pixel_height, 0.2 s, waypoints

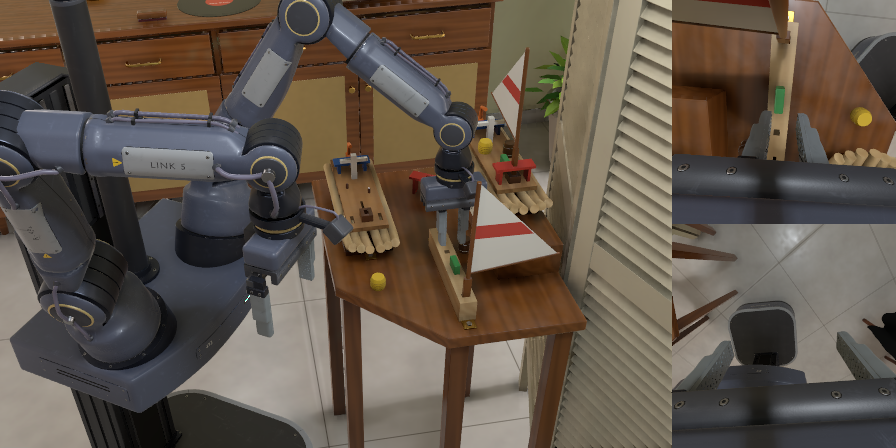R -93 687 768, 0 100 0, -42 0 -91, 110. L 181 873 1132, 1 100 -10, -99 -1 -15, 26. Base. Camera 990, -2 59 80, 100 4 0

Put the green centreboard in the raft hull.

R286297303 L455245103499500499500 B500500500
